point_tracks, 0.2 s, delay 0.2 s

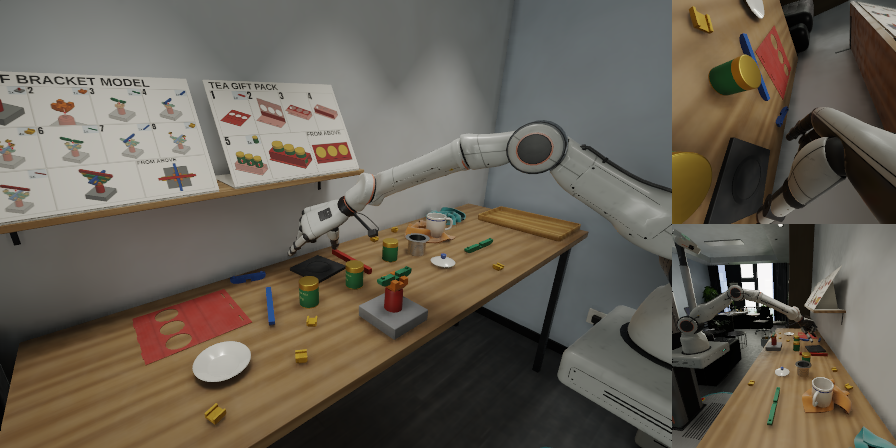R -74 81 1083, -20 57 80, -94 12 -32, 90, tips 21 -9 177, 21 143 178, 9 62 105, -14 58 94, -30 56 85. Base. Camera 536, -1 -94 -34
0: (318.4, 227.4, 0.988)
1: (328.3, 245.3, 1.101)
2: (296.2, 250.1, 1.066)
3: (0.021, -0.009, 0.177)
4: (0.021, 0.143, 0.178)
5: (0.009, 0.062, 0.105)
6: (-0.014, 0.058, 0.094)
7: (-0.030, 0.056, 0.085)
base: (0.000, 0.000, 0.000)

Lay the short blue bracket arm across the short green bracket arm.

0: (318.7, 227.2, 0.988)
1: (328.5, 245.1, 1.102)
2: (296.5, 249.9, 1.066)
4: (0.021, 0.143, 0.179)
6: (-0.014, 0.058, 0.093)
base: (0.015, 0.113, 0.001)
